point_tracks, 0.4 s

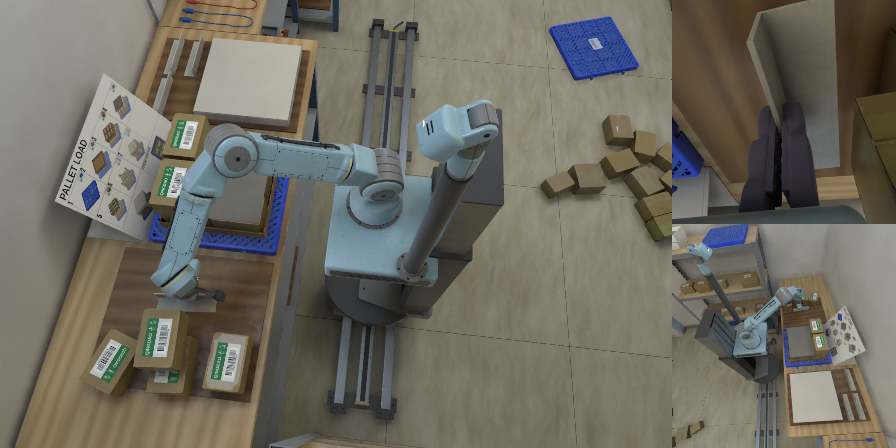R -384 194 1297, -2 39 92, -2 92 -39, 2. Base. Camera 1391, 0 -39 -92
0: (181.1, 282.5, 1.187)
1: (193.7, 290.7, 1.301)
2: (192.6, 298.6, 1.293)
base: (0.000, 0.000, 0.000)

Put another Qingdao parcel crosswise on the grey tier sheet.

0: (180.3, 290.4, 1.181)
1: (193.0, 298.3, 1.295)
2: (191.9, 305.6, 1.288)
